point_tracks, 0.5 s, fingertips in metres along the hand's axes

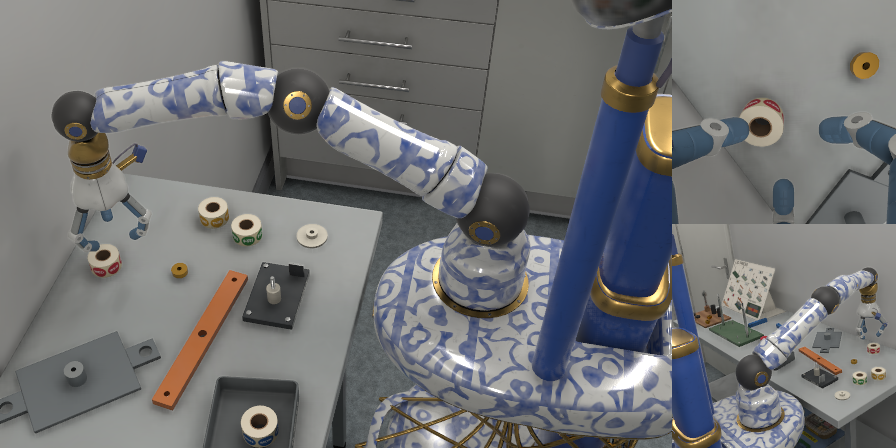R -377 14 1454, 1 69 72, 37 67 -64, 60, tips 0 -38 140, 33 19 140, -33 19 140. Base. Camera 1152, -1 -69 -73
0: (96.1, 179.8, 1.367)
1: (106.5, 215.8, 1.480)
2: (116.3, 247.8, 1.428)
3 thumb: (0.000, -0.038, 0.140)
4 index: (0.033, 0.019, 0.140)
5 middle: (-0.033, 0.019, 0.140)
base: (0.000, 0.000, 0.000)

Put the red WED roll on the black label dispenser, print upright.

0: (88.8, 196.0, 1.401)
1: (98.0, 229.1, 1.514)
2: (107.8, 262.8, 1.461)
3 thumb: (0.000, -0.040, 0.142)
4 index: (0.035, 0.020, 0.142)
5 middle: (-0.035, 0.021, 0.142)
